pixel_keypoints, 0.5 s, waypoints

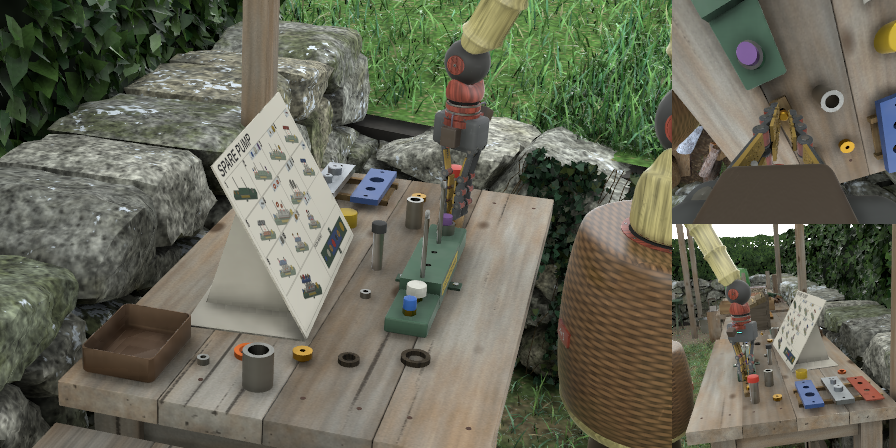R 221 -34 2106, -5 92 38, -80 -26 53, 13. Base. Camera 804, 5 -93 -38

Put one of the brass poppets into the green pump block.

R620287416618389420607386416 B500500500
